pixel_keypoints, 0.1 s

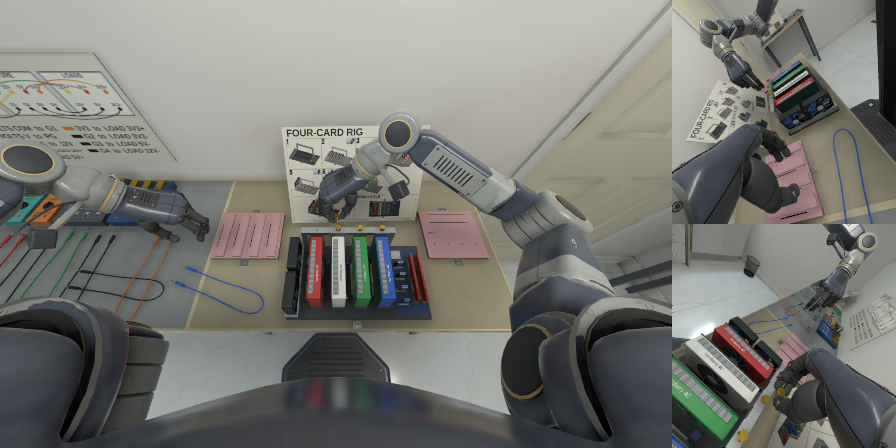R 5 -21 545, 1 54 84, -98 15 -9, 5, tips 15 37 124, 24 58 125, 6 57 125, -10 42 56, -22 42 51. L -333 27 502, 0 54 84, -98 15 -10, 39, tips 15 -20 124, 23 -73 125, 7 -74 125, -10 -40 66, -21 -39 59. Base. Head 0 57. Camera 646, 0 -54 -84

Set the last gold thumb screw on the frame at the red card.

R480438511487488509480489510t501511497i499494498m500495498r500500500l500500501 L315467500339520501363514499t500500500m500500500r500500500l501499500 B500500500 E499500
